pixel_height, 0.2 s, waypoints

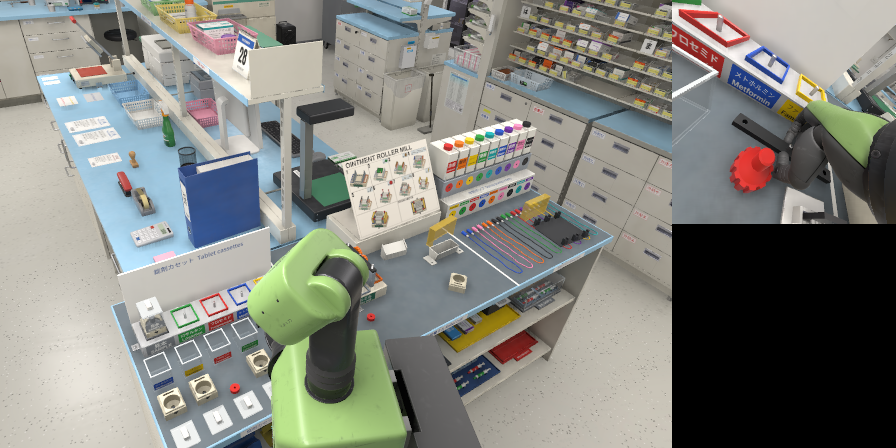R -118 1212 1129, -2 100 3, -47 -4 88, 5, tips 18 32 106, 18 61 108, 6 44 70, -10 40 61. Base. Camera 1209, 3 58 81, 100 -5 0

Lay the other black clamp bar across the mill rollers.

R280318000500500500495t500506498i501493497m500500498r500500498 B500500500
